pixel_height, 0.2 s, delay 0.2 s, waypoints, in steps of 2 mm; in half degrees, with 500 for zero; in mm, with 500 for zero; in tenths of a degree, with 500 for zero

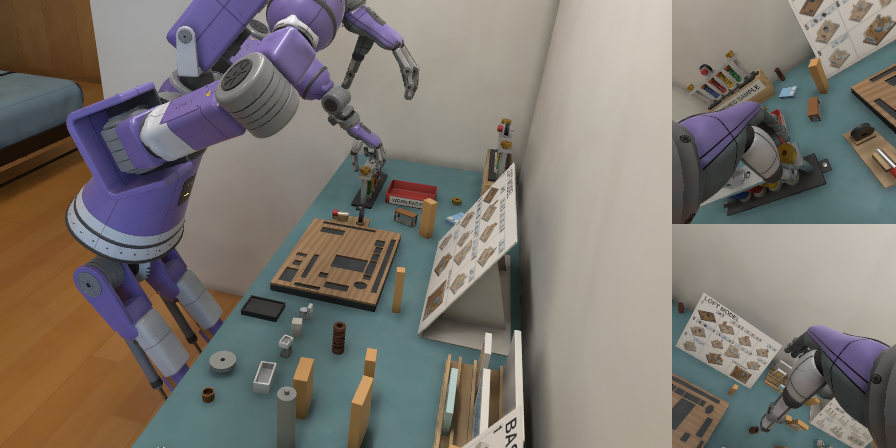R 90 248 997, 0 100 0, 96 0 -27, 96, tips 15 -12 123, 21 106 124, 4 106 125, -13 107 122. L 125 629 1537, -1 100 0, -99 -1 13, 37, tips 15 -20 125, 23 -73 125, 6 -73 125, -10 -40 66. Base. Camera 1552, 3 47 88, 100 -6 0

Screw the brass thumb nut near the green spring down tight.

R377086652 L365168461500444500501t500500500i500500500r500500499 B500501500
